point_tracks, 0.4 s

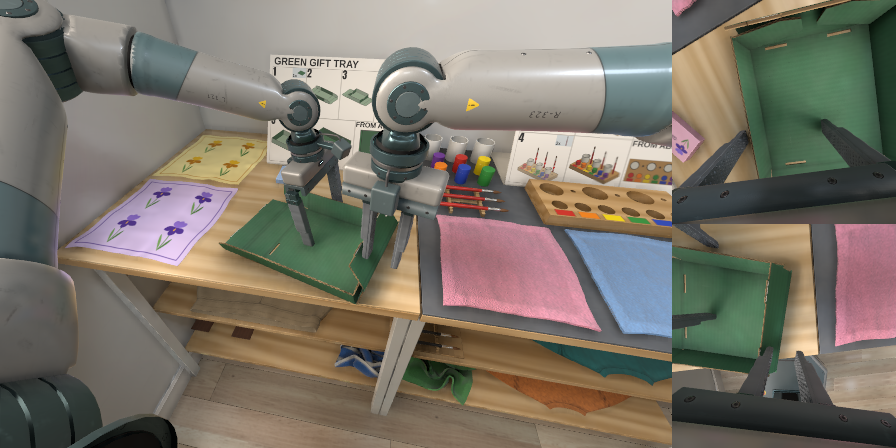R 77 50 474, 0 74 68, 90 29 -32, 38. L -28 -9 650, 15 74 66, -46 64 -61, 127. Base. Head 20 42. Camera 450, 0 -74 -67
0: (390.1, 195.5, 0.393)
1: (364.6, 247.5, 0.483)
2: (397.8, 259.0, 0.465)
10: (312.3, 174.5, 0.571)
11: (306.1, 240.7, 0.605)
12: (337.6, 200.1, 0.694)
base: (0.000, 0.000, 0.000)
head: (0.349, 0.734)

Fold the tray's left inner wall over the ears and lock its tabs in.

0: (385.5, 193.9, 0.396)
1: (360.9, 245.9, 0.486)
2: (393.8, 257.3, 0.467)
10: (311.0, 180.5, 0.576)
11: (306.4, 245.4, 0.615)
12: (337.3, 202.7, 0.701)
head: (0.349, 0.732)
